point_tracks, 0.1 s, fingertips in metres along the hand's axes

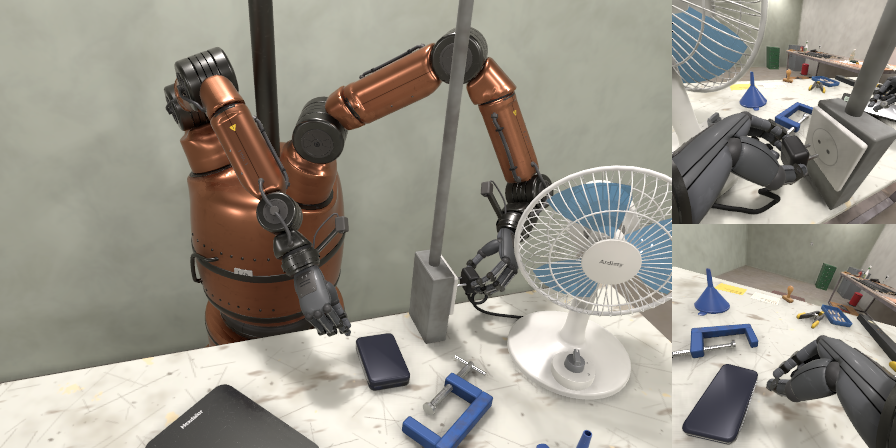R 16 170 941, 55 72 42, -4 53 -85, 0, tips 13 31 105, 13 48 106, 5 37 62, -8 34 56. L 254 99 1051, -78 61 15, -25 -51 82, 30, tips 13 -18 104, 18 -61 105, 3 -61 105, -10 -57 102. Camera 754, 1 -84 -54
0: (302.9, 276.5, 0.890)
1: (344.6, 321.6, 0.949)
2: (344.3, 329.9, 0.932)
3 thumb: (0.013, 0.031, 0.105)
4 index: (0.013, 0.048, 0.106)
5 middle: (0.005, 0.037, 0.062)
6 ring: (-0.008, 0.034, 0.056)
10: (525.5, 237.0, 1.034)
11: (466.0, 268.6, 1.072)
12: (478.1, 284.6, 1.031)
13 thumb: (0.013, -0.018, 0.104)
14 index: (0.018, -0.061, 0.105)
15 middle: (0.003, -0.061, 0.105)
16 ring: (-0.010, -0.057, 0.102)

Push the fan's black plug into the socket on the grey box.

0: (302.6, 276.6, 0.890)
1: (344.4, 321.6, 0.949)
2: (344.1, 329.9, 0.932)
3 thumb: (0.012, 0.031, 0.105)
4 index: (0.013, 0.047, 0.106)
10: (524.3, 237.9, 1.034)
11: (466.3, 271.4, 1.065)
12: (474.8, 282.8, 1.036)
13 thumb: (0.015, -0.047, 0.094)
14 index: (0.018, -0.042, 0.100)
15 middle: (0.004, -0.053, 0.102)
16 ring: (-0.010, -0.051, 0.101)
